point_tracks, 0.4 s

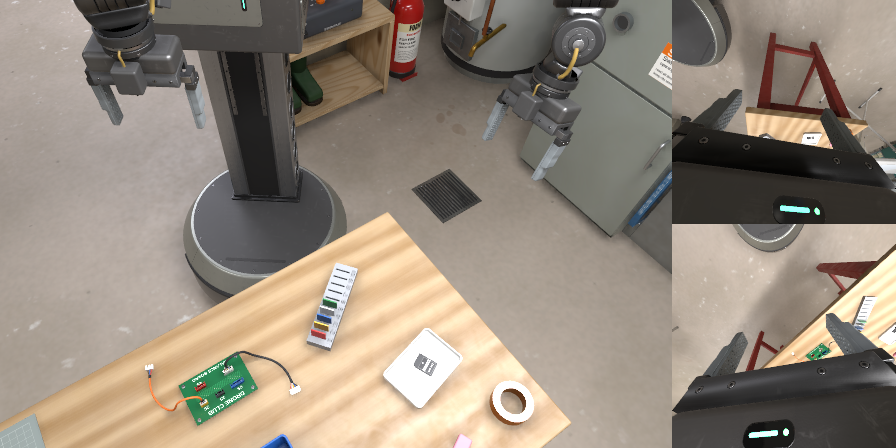R -253 -153 732, 0 57 82, 100 4 -3, 110. L 307 -123 890, -24 73 64, 53 65 -55, 110. Camera 790, 0 -57 -82
0: (129.2, 43.1, 0.633)
1: (111.6, 113.5, 0.734)
2: (202.1, 117.0, 0.730)
10: (547.1, 89.2, 0.814)
11: (540.7, 174.1, 0.854)
12: (486.6, 131.1, 0.926)

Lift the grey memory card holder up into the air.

0: (128.6, 43.1, 0.633)
1: (111.1, 113.6, 0.734)
2: (201.6, 117.1, 0.730)
10: (494.5, 135.9, 0.826)
11: (466.3, 216.5, 0.845)
12: (456.0, 174.6, 0.948)
